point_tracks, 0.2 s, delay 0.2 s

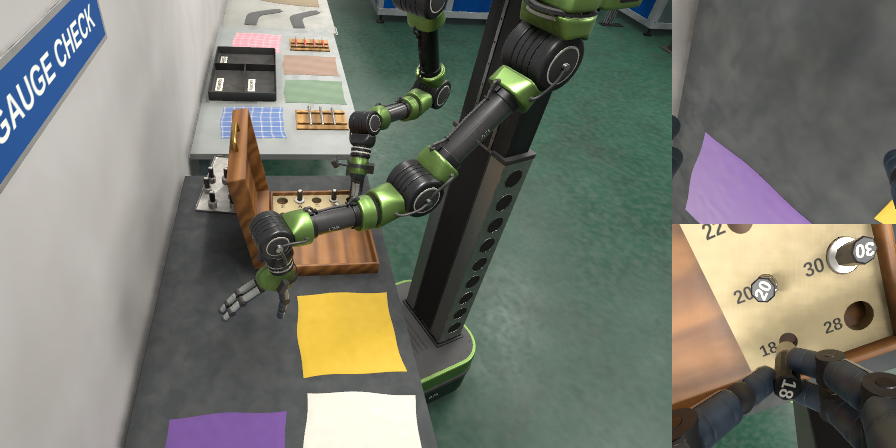R 60 -86 1481, -7 73 68, 15 -67 73, 6, tips 0 -12 144, 12 10 146, -12 11 146. L -187 204 1079, -49 77 40, 75 14 65, 126, tips 0 75 145, 12 -74 147, -12 -74 147. Base. Camera 1015, 7 -75 -66
0: (357.9, 164.9, 1.399)
1: (353.6, 198.3, 1.472)
2: (354.6, 193.2, 1.491)
3: (0.000, -0.012, 0.144)
4: (0.012, 0.010, 0.146)
5: (-0.012, 0.011, 0.146)
10: (276.7, 273.7, 1.030)
11: (279.9, 312.4, 1.126)
12: (225.1, 311.4, 1.031)
13: (0.000, 0.075, 0.145)
14: (0.012, -0.074, 0.147)
15: (-0.012, -0.074, 0.147)
base: (0.000, 0.000, 0.000)

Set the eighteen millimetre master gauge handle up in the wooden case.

0: (357.7, 166.8, 1.404)
1: (353.6, 199.5, 1.479)
2: (354.3, 195.6, 1.493)
3: (0.000, -0.001, 0.140)
4: (0.012, -0.002, 0.141)
5: (-0.012, -0.002, 0.140)
10: (276.8, 273.7, 1.030)
11: (280.0, 312.4, 1.126)
12: (225.2, 311.4, 1.031)
